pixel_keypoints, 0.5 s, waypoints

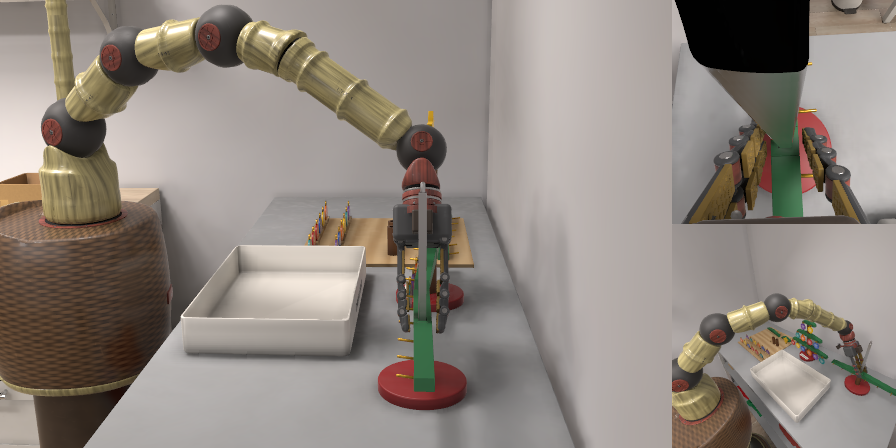R 135 146 1177, -2 97 -25, -99 1 11, 40. Base. Camera 1410, -3 -96 -26

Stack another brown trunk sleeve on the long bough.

R580468532 B500500500
